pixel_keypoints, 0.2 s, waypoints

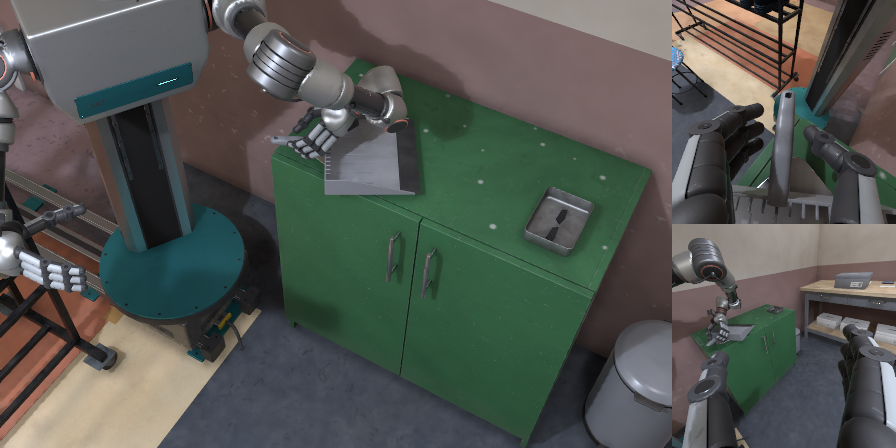R -438 33 1346, 97 -5 25, 19 77 -61, 126, tips 0 -75 145, 23 74 147, 0 74 147, -23 74 147. L -84 -198 1833, -79 43 44, -6 -77 64, 45, tips 0 32 144, 23 -31 146, 0 -30 146, -23 -31 146. Base. Camera 2180, 0 -63 -78

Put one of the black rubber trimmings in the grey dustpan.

R166534500 L504319488462341489463374487t500501500i500501500m500500500r500499500
